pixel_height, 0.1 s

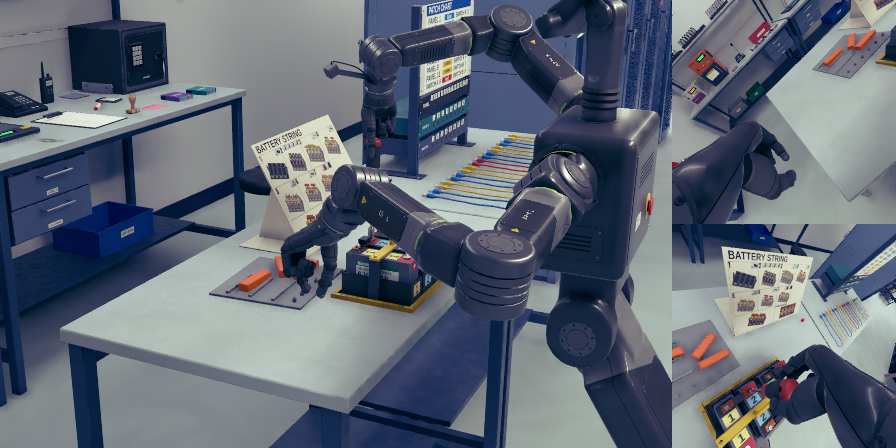R 79 486 1985, 1 98 -21, 0 21 98, 27, tips 16 27 125, 22 67 128, 3 69 129, -10 40 66, -22 39 60. L -37 592 1451, 0 100 0, 81 0 -58, 6, tips 16 -32 124, 16 -62 126, 6 -43 74, -10 -40 66, -22 -39 59. Base. Camera 792, 0 31 95, 100 0 0

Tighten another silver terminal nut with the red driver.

R370150306500554499486t500515496i499493499m501491498r500500500l500500500 L312287201500500500501t500500500i500500500m500500500l500500499 B500500500
